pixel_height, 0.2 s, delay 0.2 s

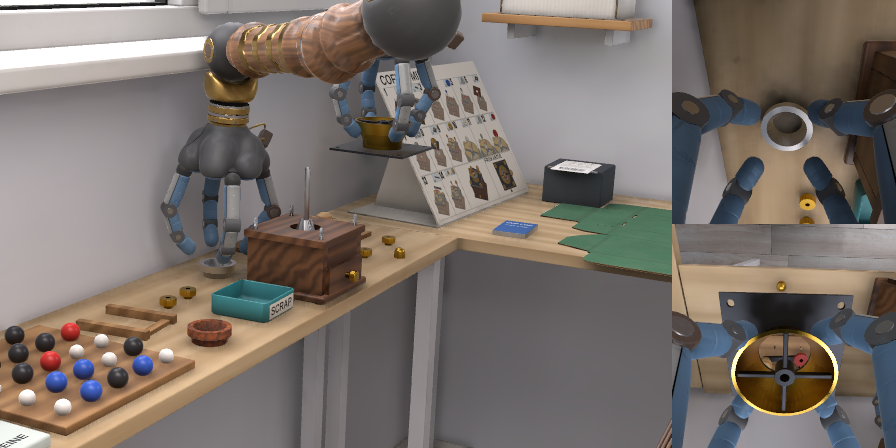R 85 251 1755, 0 100 0, -94 0 -34, 74, tips 0 -46 179, 46 -1 178, 1 47 178, -47 0 178. L -158 411 1599, -7 100 3, 95 5 31, 65, tips 0 42 179, 42 0 179, 0 -42 179, -42 0 179. Camera 461, 1 23 97, 100 -4 0

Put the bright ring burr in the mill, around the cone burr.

R383124211500500500485t500510497i486500496m500484494r513501496 L217258025501500500499t500500500i500500500m500500500r500500500
